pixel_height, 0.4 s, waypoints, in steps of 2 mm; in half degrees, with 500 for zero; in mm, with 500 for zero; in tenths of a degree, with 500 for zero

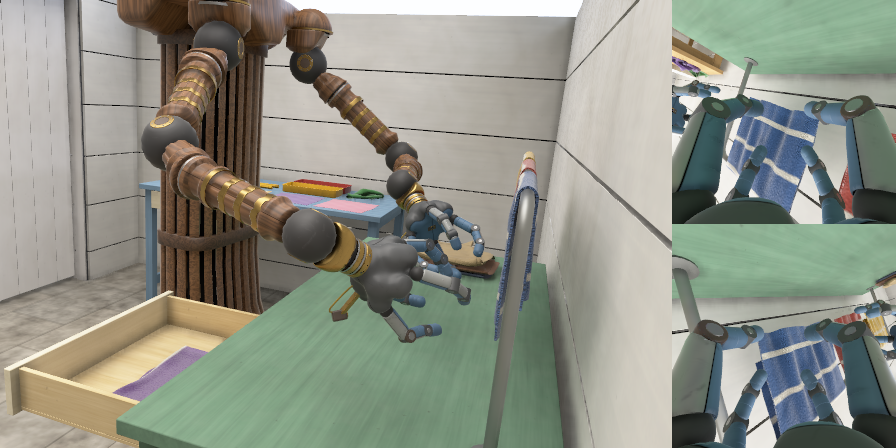R 203 320 880, 81 44 37, 19 -81 55, 84, tips 0 -52 179, 52 0 179, 0 52 179, -52 0 179. L 292 320 1149, 37 45 -81, 23 80 55, 85, tips 0 52 179, 52 0 179, 0 -52 179, -52 0 179. Base. Camera 1343, 2 22 98, 100 -7 0

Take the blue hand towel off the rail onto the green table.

R445298514503501493501t500500500i500500500m500500500r500500500 L464257514492496498500t500500500i500500500m500501500r500500500 B500500500
